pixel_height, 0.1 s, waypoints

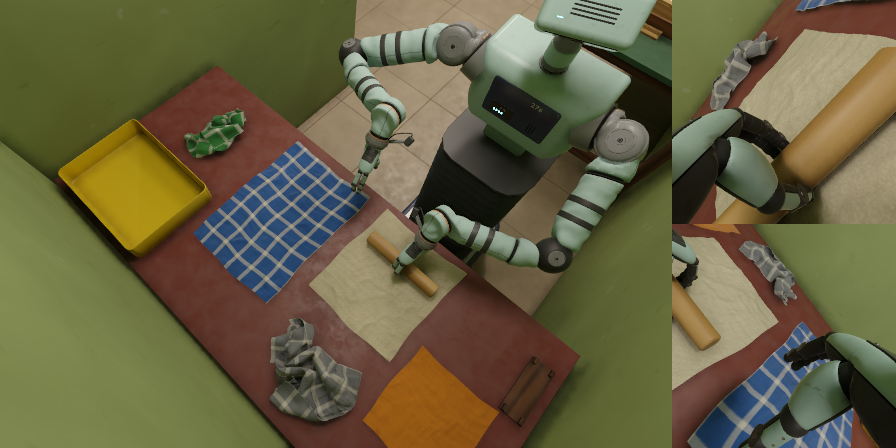R 102 1005 591, 0 100 0, -58 0 -82, 81, tips 13 -10 103, 18 89 104, 3 90 105. L 218 1147 378, 0 100 0, 71 0 71, 37, tips 13 -15 105, 17 -65 106, 3 -65 105. Base. Camera 1178, 1 91 40, 100 -1 0

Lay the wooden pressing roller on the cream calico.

R365178173500499501500t500500500i500500500m500500500 L402262033500500500485t501475493i500515497m500511498 B500500500
